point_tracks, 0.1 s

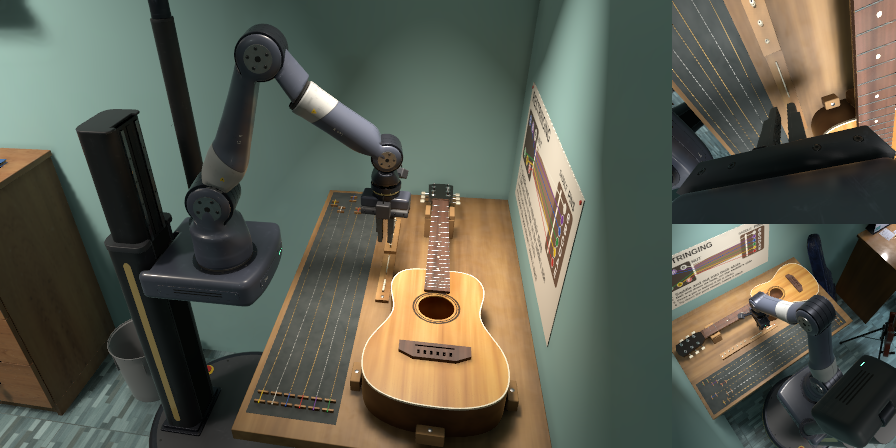R 121 31 1246, 4 84 54, 97 11 -23, 12. Base. Camera 816, -4 -84 -54
0: (384.9, 192.8, 1.182)
1: (377.7, 234.9, 1.250)
2: (390.8, 236.3, 1.243)
base: (0.000, 0.000, 0.000)

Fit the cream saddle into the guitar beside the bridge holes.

0: (386.9, 201.7, 1.199)
1: (379.8, 242.7, 1.268)
2: (392.9, 243.7, 1.262)
